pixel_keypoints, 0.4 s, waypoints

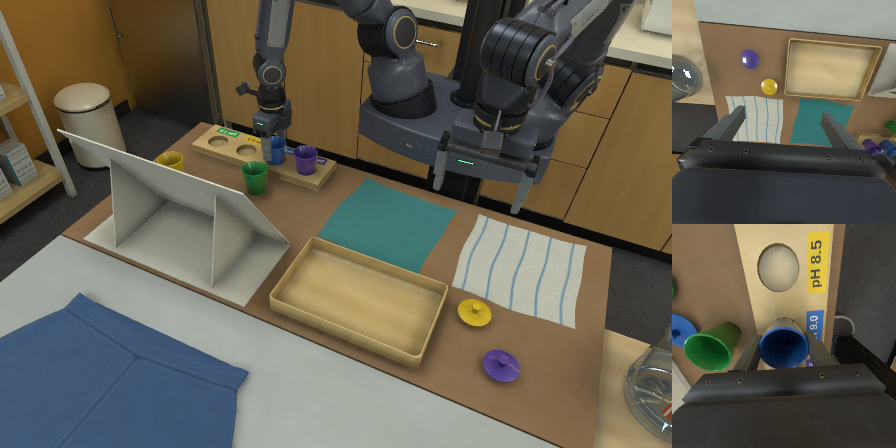R -158 -193 1308, -3 73 69, 42 -61 67, 61. L 216 -49 777, -3 72 69, -90 -32 30, 110. Base. Camera 822, 3 -73 -69

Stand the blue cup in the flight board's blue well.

R435325500428402495448372504 L658351500598433500681470500 B500500500
